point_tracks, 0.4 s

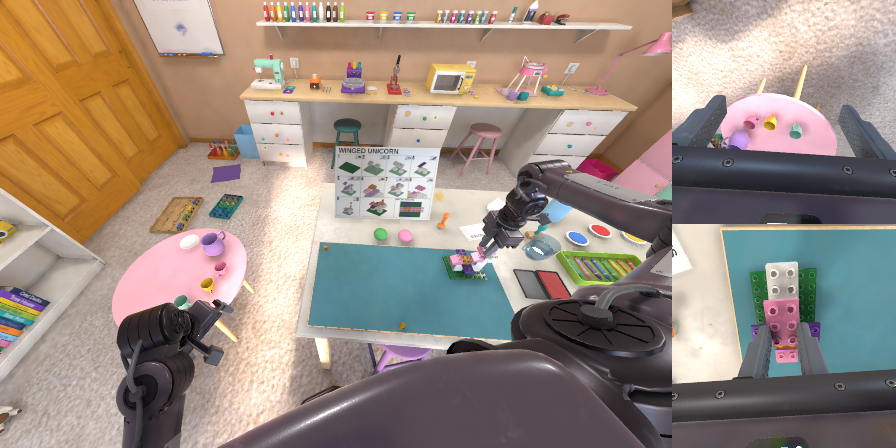R 489 79 731, 0 67 74, 1 74 -67, 25. L -303 259 539, -7 44 89, -54 73 -41, 110. Base. Head -22 48. Camera 731, 0 -67 -74
0: (505.7, 222.4, 0.642)
1: (481.8, 241.6, 0.746)
2: (488.1, 252.8, 0.716)
10: (182.4, 329.7, 0.432)
11: (187.2, 357.1, 0.512)
12: (229.0, 306.6, 0.565)
base: (0.000, 0.000, 0.000)
head: (-0.386, 0.838)

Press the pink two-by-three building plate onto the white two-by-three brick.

0: (507.4, 225.8, 0.651)
1: (485.3, 247.2, 0.747)
2: (488.0, 252.3, 0.734)
10: (182.2, 329.6, 0.432)
11: (187.0, 357.1, 0.512)
12: (228.9, 306.6, 0.566)
head: (-0.388, 0.839)
